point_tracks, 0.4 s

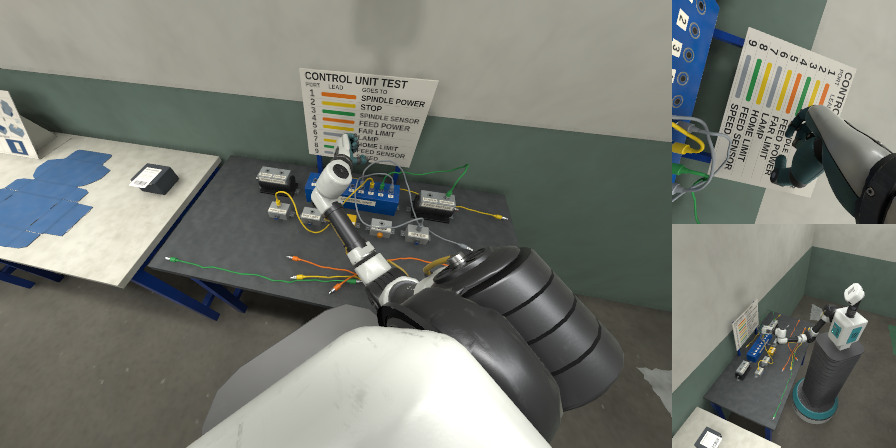R 80 -236 727, 76 -29 59, -55 -76 35, 18, tips 17 23 106, 17 69 108, 7 44 74, -10 40 66, -21 39 59. Base. Head -33 55. Camera 730, 0 -57 -82
0: (331.4, 154.2, 0.656)
1: (363.3, 154.1, 0.720)
2: (356.3, 146.5, 0.733)
3: (0.017, 0.023, 0.106)
4: (0.017, 0.069, 0.108)
5: (0.007, 0.044, 0.074)
6: (-0.010, 0.040, 0.066)
7: (-0.021, 0.039, 0.059)
base: (0.000, 0.000, 0.000)
head: (-0.576, 0.959)

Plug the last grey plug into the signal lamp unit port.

0: (330.7, 154.2, 0.658)
1: (362.3, 153.7, 0.722)
2: (356.1, 147.0, 0.734)
3: (0.016, 0.026, 0.105)
4: (0.017, 0.064, 0.107)
7: (-0.022, 0.039, 0.059)
base: (-0.009, -0.007, 0.013)
